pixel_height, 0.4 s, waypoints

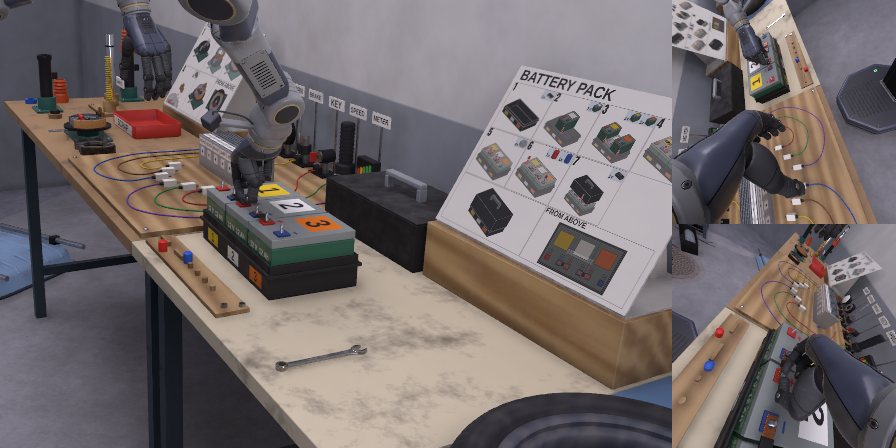R -137 431 1342, -1 100 0, -39 0 92, 0, tips 16 36 105, 19 55 108, 6 44 64, -10 42 57, -22 41 52. L -394 283 1645, -19 97 18, -69 -26 67, 85, tips 15 3 124, 21 -97 125, 4 -97 125, -12 -98 122, -27 -94 107. Base. Camera 534, 2 32 95, 100 -6 0

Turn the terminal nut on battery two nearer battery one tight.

R244203102500572500500t503506498i502493496m500501500r499501500l500500500 L136083251500500500501t500500499i500500500m500500500r500500500l499497499 B500500500
